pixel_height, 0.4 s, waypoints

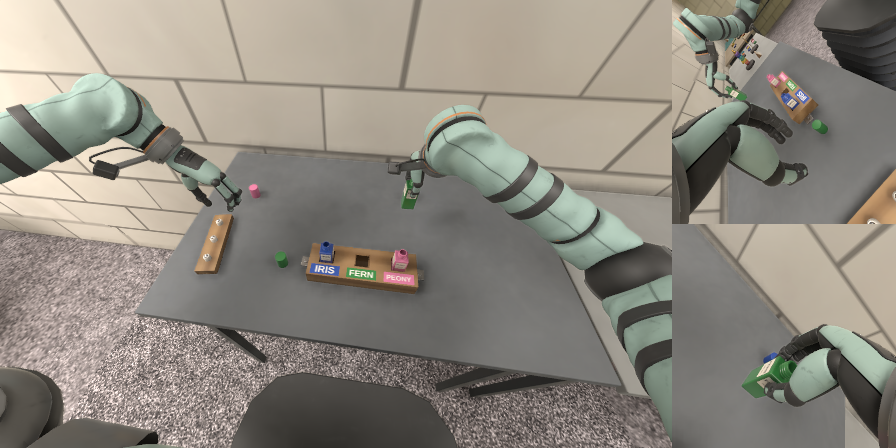R 161 373 395, 0 100 0, 12 0 99, 23, tips 12 22 104, 20 57 105, 5 57 105. L -235 351 332, 0 100 0, -99 0 14, 36, tips 13 -15 104, 20 -63 105, 6 -64 105. Base. Head 8 45. Camera 524, -1 78 62, 100 1 0

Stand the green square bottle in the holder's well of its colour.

R371233118500502500485t501515496i499493498m500492497 L218202175500500500499t500500500i500500500m500500500 B500500500
